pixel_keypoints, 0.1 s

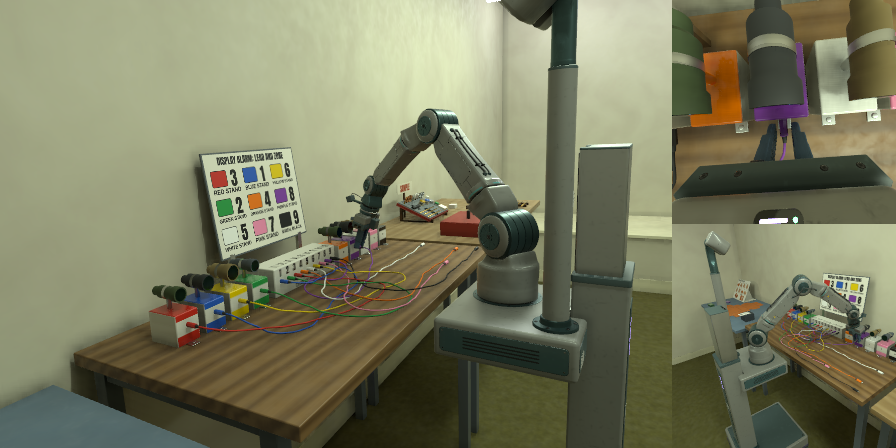R 84 73 1709, -24 91 34, 52 -18 84, 20. Base. Camera 440, -5 -98 -18

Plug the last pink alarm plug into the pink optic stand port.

R534473491522520493529517492 B500500500
